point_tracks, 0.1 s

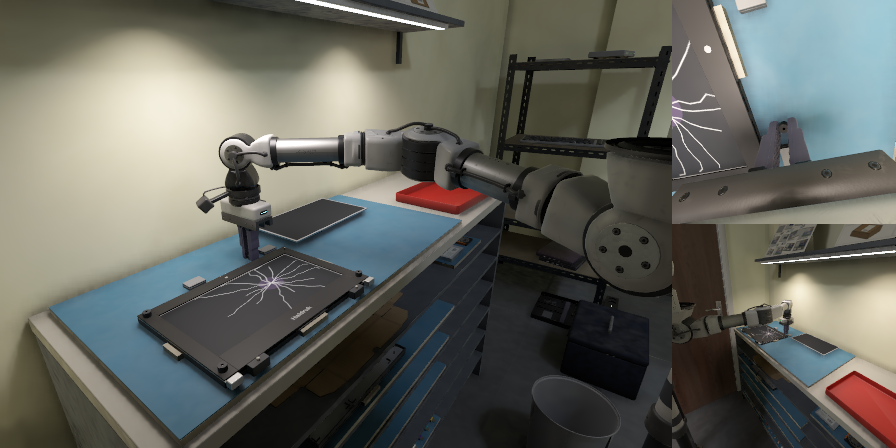R -188 65 815, 2 93 36, -79 -21 58, 12. Base. Camera 376, -2 -93 -36
0: (243.8, 200.3, 0.772)
1: (254.4, 254.3, 0.806)
2: (245.0, 250.6, 0.824)
base: (0.000, 0.000, 0.000)

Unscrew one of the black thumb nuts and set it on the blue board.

0: (243.8, 200.5, 0.772)
1: (255.9, 255.1, 0.803)
2: (243.5, 250.2, 0.827)
